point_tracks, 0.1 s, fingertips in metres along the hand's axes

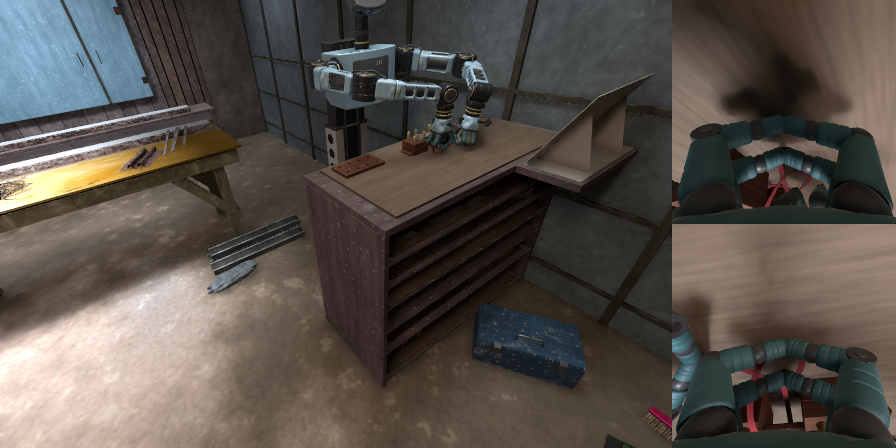R 423 -299 1248, 8 82 57, -89 31 -33, 0, tips 19 -3 109, 19 6 109, -19 5 110, -19 -5 110. L 520 -320 1284, -13 82 56, 5 57 -82, 0, tips 19 4 107, 19 -5 107, -19 -5 108, -19 5 108. Base. Camera 1403, -8 -82 -57
0: (442.2, 119.9, 1.180)
1: (440.6, 149.1, 1.252)
2: (436.8, 150.2, 1.245)
3 thumb: (0.019, -0.003, 0.109)
4 index: (0.019, 0.006, 0.109)
5 middle: (-0.019, 0.005, 0.110)
6 ring: (-0.019, -0.005, 0.110)
10: (469.7, 117.8, 1.217)
11: (459.8, 147.6, 1.276)
12: (458.0, 145.9, 1.292)
13 thumb: (0.019, 0.004, 0.107)
14 index: (0.019, -0.005, 0.107)
15 middle: (-0.019, -0.005, 0.108)
16 ring: (-0.019, 0.005, 0.108)
base: (0.000, 0.000, 0.000)

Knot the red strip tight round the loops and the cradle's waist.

0: (443.2, 113.5, 1.159)
1: (441.7, 143.6, 1.230)
2: (437.4, 144.5, 1.225)
3 thumb: (0.019, 0.010, 0.096)
4 index: (0.019, -0.015, 0.088)
5 middle: (-0.019, -0.016, 0.088)
6 ring: (-0.019, 0.016, 0.088)
10: (469.5, 117.7, 1.217)
11: (459.7, 147.5, 1.276)
12: (457.9, 145.8, 1.292)
13 thumb: (0.019, -0.007, 0.097)
14 index: (0.019, 0.013, 0.091)
15 middle: (-0.019, 0.012, 0.091)
16 ring: (-0.019, -0.012, 0.091)
